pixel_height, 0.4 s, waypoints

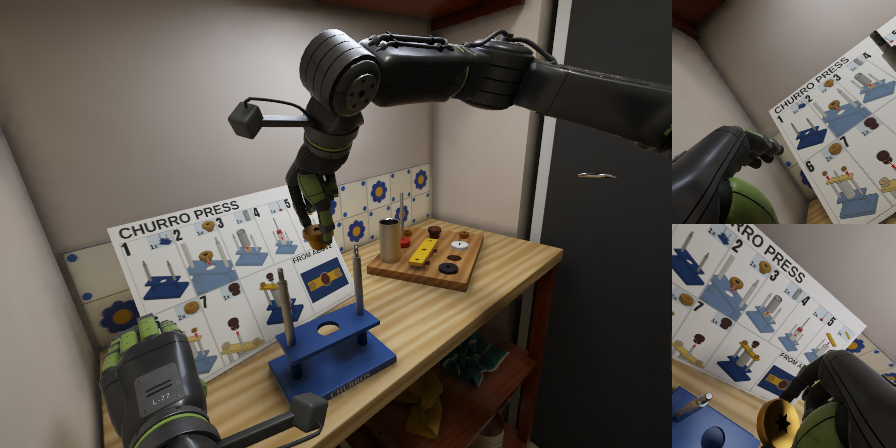R -43 157 440, 8 100 4, -51 1 86, 26, tips 15 18 124, 15 73 125, 6 45 62, -10 43 56, -22 42 51. L -220 276 301, -45 64 63, 37 77 -52, 96, tips 15 12 123, 21 -106 124, 4 -106 125, -13 -107 122, -28 -104 102. Base. Camera 407, -3 32 95, 100 9 0

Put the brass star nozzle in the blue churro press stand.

R323292145500499498484t501523494i503476493m500499501r500500500l500500500 L174373131m500500500 B500500500
